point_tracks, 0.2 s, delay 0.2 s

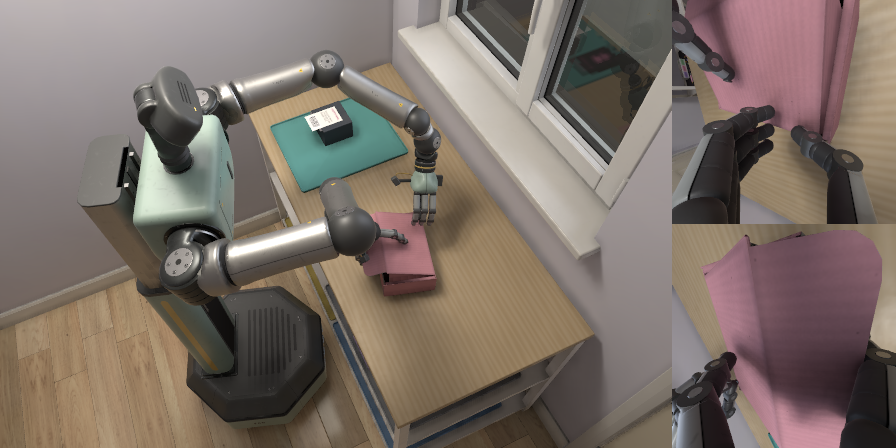R 138 72 1571, 56 43 71, -83 39 41, 113, tips 0 -66 145, 23 65 146, 0 65 146, -23 66 146. L 251 -19 1604, -2 93 38, -3 -38 92, 18, tips 0 17 144, 23 -19 147, 0 -19 147, -23 -19 147. Base. Camera 2202, -7 -55 -83
0: (360.9, 230.5, 1.486)
1: (402.5, 239.3, 1.544)
2: (363.1, 256.1, 1.599)
3: (0.000, -0.066, 0.145)
4: (0.023, 0.065, 0.146)
5: (0.000, 0.065, 0.146)
6: (-0.023, 0.066, 0.146)
10: (423.0, 177.8, 1.559)
11: (418.5, 214.2, 1.622)
12: (420.8, 218.9, 1.586)
13: (0.000, 0.017, 0.144)
14: (0.023, -0.019, 0.147)
15: (0.000, -0.019, 0.147)
16: (-0.023, -0.019, 0.147)
base: (0.000, 0.000, 0.000)

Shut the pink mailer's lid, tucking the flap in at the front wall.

0: (387.8, 220.7, 1.459)
1: (418.6, 237.6, 1.544)
2: (373.8, 247.8, 1.568)
4: (0.023, 0.063, 0.147)
5: (0.000, 0.064, 0.146)
6: (-0.023, 0.063, 0.147)
10: (422.7, 178.7, 1.561)
11: (417.7, 214.3, 1.629)
12: (420.6, 220.4, 1.584)
13: (0.000, 0.029, 0.147)
14: (0.023, -0.020, 0.146)
